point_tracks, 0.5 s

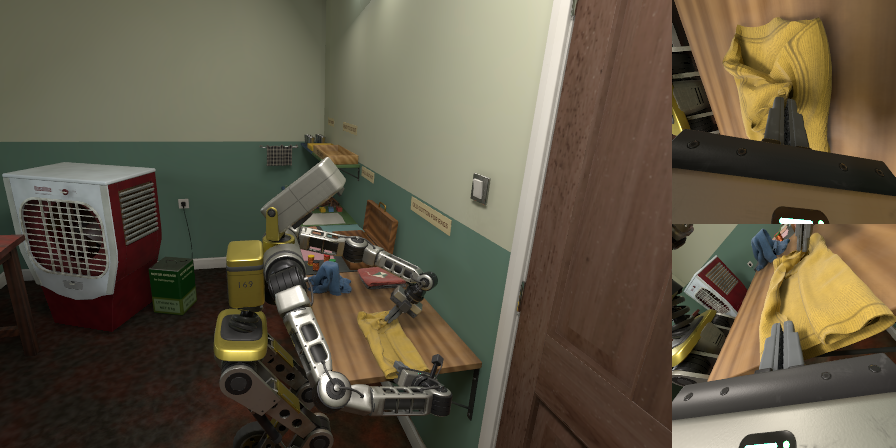R 194 436 1253, -36 -12 93, 87 31 38, 3. L 195 348 1496, -59 72 37, 77 64 -1, 3. Base. Camera 1570, 3 -95 -31
0: (419.4, 383.5, 1.142)
1: (395.0, 364.0, 1.249)
2: (401.0, 365.3, 1.257)
10: (409.7, 296.5, 1.451)
11: (390.5, 319.7, 1.496)
12: (385.7, 315.7, 1.496)
base: (0.000, 0.000, 0.000)

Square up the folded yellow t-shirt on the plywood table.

0: (417.6, 388.1, 1.128)
1: (397.0, 365.3, 1.239)
2: (402.4, 369.3, 1.246)
10: (410.2, 295.9, 1.454)
11: (391.3, 319.3, 1.498)
12: (387.0, 315.8, 1.498)
